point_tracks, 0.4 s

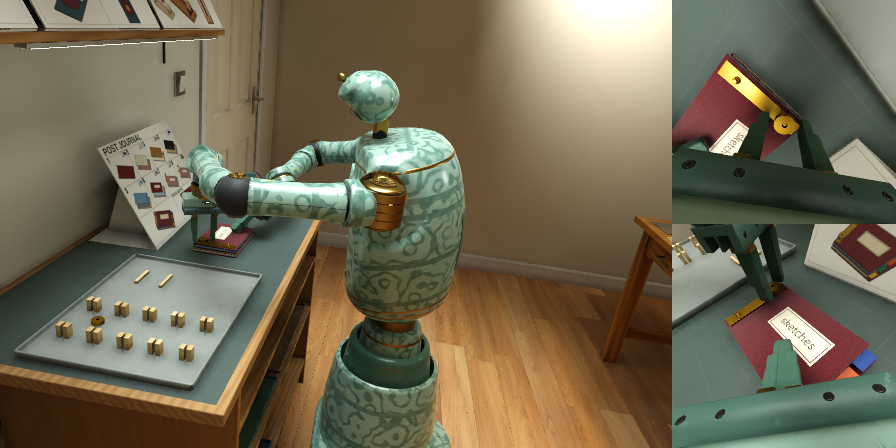R -291 12 1507, -58 70 -42, -77 -31 55, 0. L -361 33 1414, -11 92 37, -92 5 -39, 37. Base. Camera 632, 11 -92 -37
0: (261.4, 198.9, 1.557)
1: (237.4, 228.1, 1.501)
2: (232.8, 225.9, 1.513)
10: (203.5, 193.7, 1.369)
11: (192.2, 235.8, 1.403)
12: (213.3, 234.5, 1.425)
base: (0.000, 0.000, 0.000)

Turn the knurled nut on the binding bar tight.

0: (260.9, 200.8, 1.559)
1: (237.2, 230.6, 1.505)
2: (232.6, 228.4, 1.516)
10: (202.8, 193.9, 1.369)
11: (199.3, 234.4, 1.417)
12: (205.5, 236.2, 1.411)
